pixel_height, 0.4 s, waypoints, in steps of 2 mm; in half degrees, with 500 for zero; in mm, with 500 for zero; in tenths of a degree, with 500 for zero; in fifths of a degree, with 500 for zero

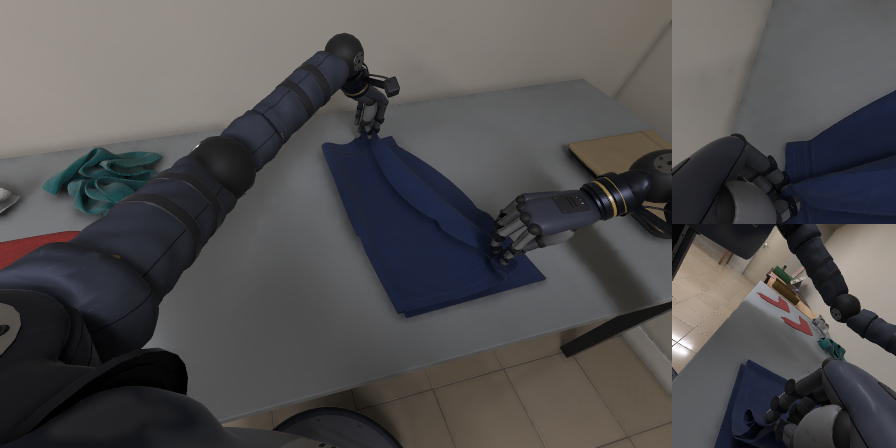R 286 442 281, -35 93 -4, -93 -36 -10, 0, tips 15 49 121, 26 53 125, 3 55 126, -12 49 122, -27 51 109. L 80 464 641, -8 99 -8, -66 -11 -74, 0, tips 20 -46 123, 20 -60 127, 5 -50 123, -13 -49 122, -27 -52 109. Base. Head 22 52. Camera 1326, 0 79 62, 100 0 0

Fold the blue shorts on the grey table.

R506262423500500506500t504524485i493483492m501489495r500499500l500500500 L372140420498499502500t500471484i500524490m500505497r500500500l500500500 B500500500
